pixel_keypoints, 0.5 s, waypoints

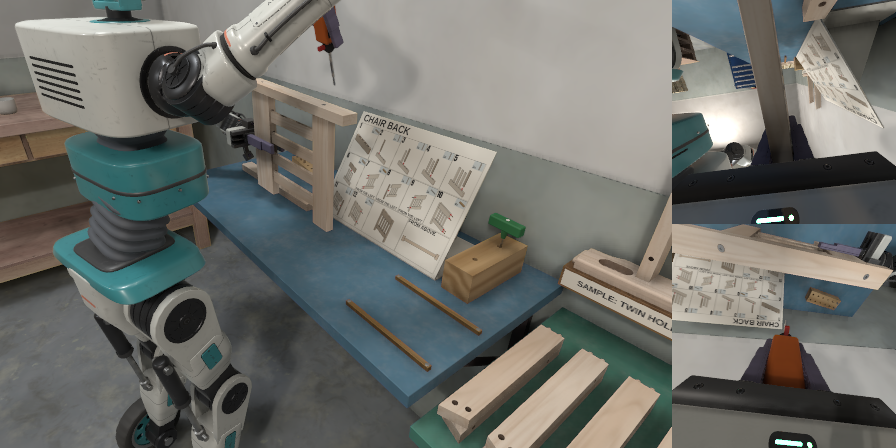R -14 -432 986, 31 55 78, -64 -48 60, 42. L -162 -205 1134, 61 39 -69, 79 -29 54, 20. Base. Camera 563, 1 -87 -49

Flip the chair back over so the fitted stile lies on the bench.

R474148498500224501486217495 L418368498442382492435385501
